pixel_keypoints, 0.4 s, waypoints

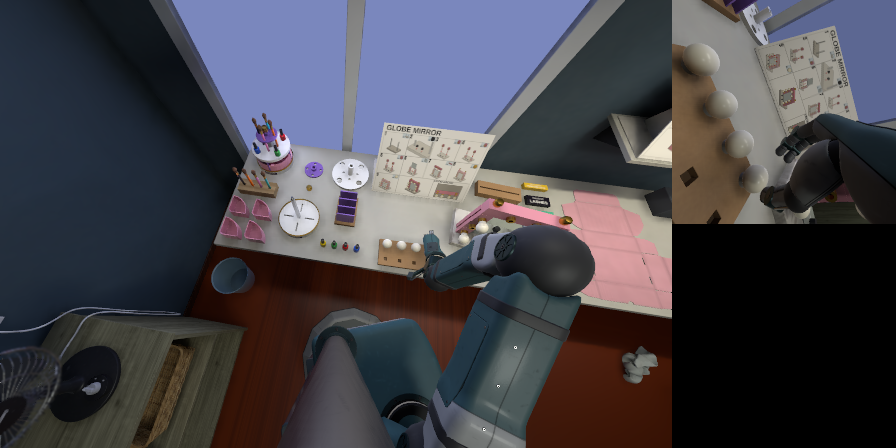R 367 90 860, 44 21 88, -3 -97 24, 44, tips 15 18 124, 24 76 126, 7 77 125. Base. Head 80 67. Camera 913, 0 -39 -92

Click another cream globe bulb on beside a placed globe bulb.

R591531549594546545592526541t500500500i500500500 B500500500 E500500
